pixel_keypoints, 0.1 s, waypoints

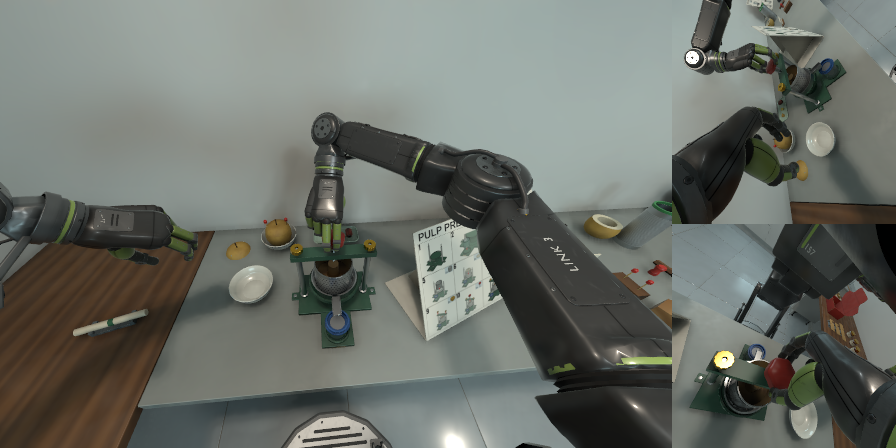R -5 29 514, 0 73 68, -10 68 -73, 45, tips 15 17 124, 24 76 125, 6 77 125, -10 40 64, -21 39 57. L -313 60 422, -12 47 87, -94 22 -25, 42, tips 16 -18 124, 24 -75 125, 7 -75 125, -10 -40 66, -22 -39 60. Base. Camera 624, 0 -73 -68

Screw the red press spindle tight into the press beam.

R496454501499507490493529514t501517497i499490499m500490498r500500497l501500498 L290502498314554497354540500t501501500i500500500m499499500r500500499l500501499 B500499500
